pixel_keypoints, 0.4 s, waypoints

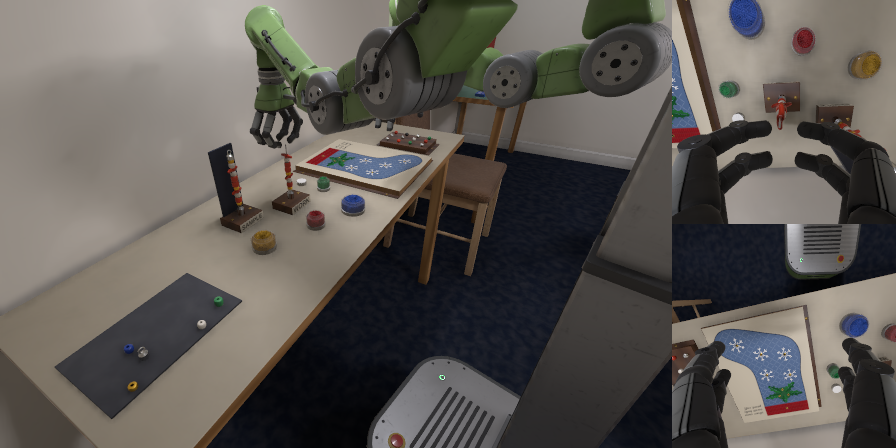R 174 -287 947, 2 83 55, -67 42 -61, 126, tips 18 -74 147, 18 74 147, -18 74 147, -18 -74 147. L -143 -201 884, 2 83 56, -58 46 -67, 24, tips 18 20 131, 18 -20 131, -18 -20 131, -18 20 130. Base. Camera 495, -2 -83 -55

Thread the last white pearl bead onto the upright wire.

R566270499 L433314438433393448447388436t500500500i500500500m500500500r500500500
